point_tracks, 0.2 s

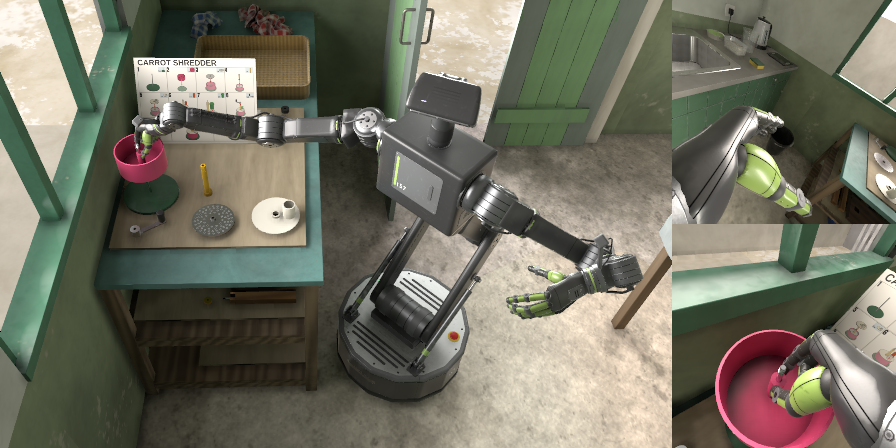R -612 -226 1953, -35 78 53, -61 -61 50, 6, tips 16 33 124, 16 62 125, 7 45 63, -10 43 56, -22 41 51. L 439 144 1462, -72 -8 69, 57 -62 53, 96, tips 15 12 123, 21 -106 124, 4 -106 125, -13 -107 122, -28 -104 102. Base. Camera 1575, 3 -64 -77
0: (147.4, 118.2, 1.890)
1: (142.1, 153.5, 1.947)
2: (138.4, 148.9, 1.960)
3: (0.016, 0.033, 0.124)
4: (0.016, 0.062, 0.125)
5: (0.007, 0.045, 0.063)
6: (-0.010, 0.043, 0.056)
7: (-0.022, 0.041, 0.051)
10: (571.6, 291.9, 1.380)
11: (531.5, 267.8, 1.493)
12: (511.0, 301.1, 1.431)
13: (0.015, 0.012, 0.123)
14: (0.021, -0.106, 0.124)
15: (0.004, -0.106, 0.125)
16: (-0.013, -0.107, 0.122)
17: (-0.028, -0.104, 0.102)
base: (0.000, 0.000, 0.000)

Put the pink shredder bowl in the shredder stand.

0: (149.4, 126.7, 1.916)
1: (143.7, 160.8, 1.974)
2: (140.9, 157.3, 1.984)
3: (0.017, 0.051, 0.117)
4: (0.018, 0.045, 0.119)
6: (-0.010, 0.044, 0.055)
7: (-0.021, 0.040, 0.052)
10: (571.7, 291.8, 1.380)
11: (531.5, 267.7, 1.493)
12: (511.1, 301.0, 1.431)
